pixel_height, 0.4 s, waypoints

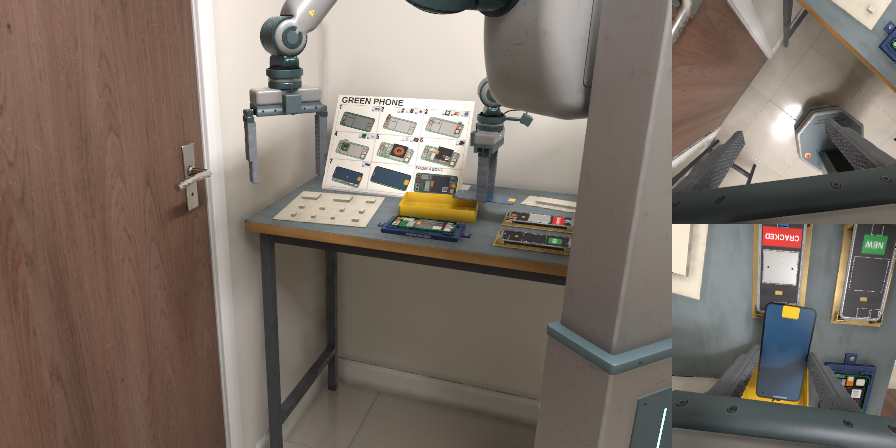R 383 462 1514, 0 100 0, -44 0 -90, 75. L -97 315 1180, 0 100 0, 91 0 42, 128. Base. Camera 534, 0 34 94, 100 0 0

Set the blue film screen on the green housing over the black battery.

R439201067500493501497 L287172218500500500500 B500500500
